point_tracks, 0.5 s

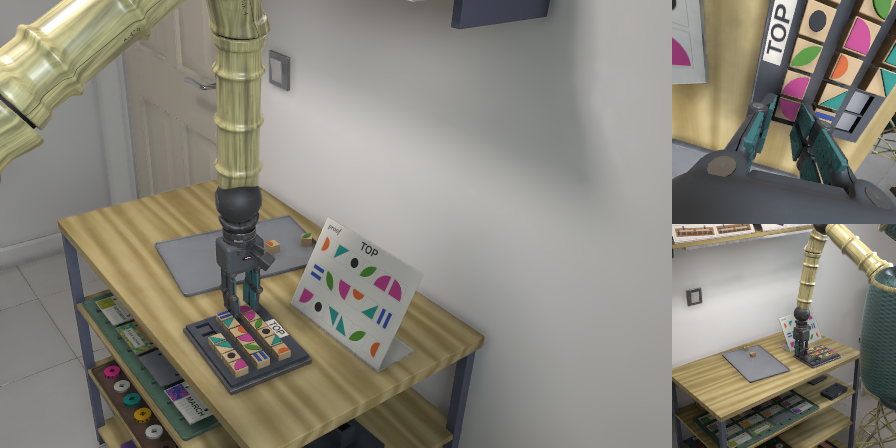R -191 157 1342, -4 88 48, -82 24 -51, 30. Base. Camera 825, 4 -88 -47
0: (239.0, 249.4, 1.285)
1: (251.6, 296.8, 1.354)
2: (229.3, 304.2, 1.329)
base: (0.000, 0.000, 0.000)

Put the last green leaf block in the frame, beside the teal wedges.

0: (241.0, 234.2, 1.281)
1: (253.7, 282.5, 1.351)
2: (231.3, 289.5, 1.326)
